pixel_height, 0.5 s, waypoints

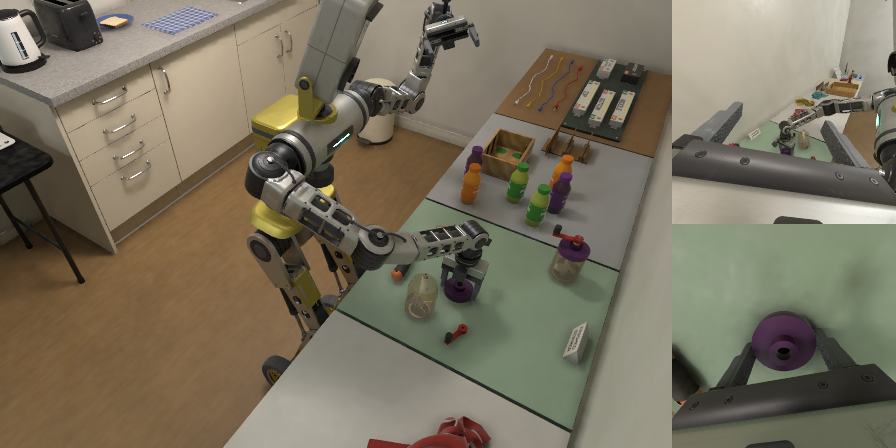R 340 1064 885, 0 100 0, 84 0 -55, 80. L 313 540 1280, 5 7 -100, -96 28 -3, 110. Base. Camera 1079, 0 68 74, 100 0 0

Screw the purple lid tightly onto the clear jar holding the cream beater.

R460263127500443500490 L450103428516523504500 B500500500
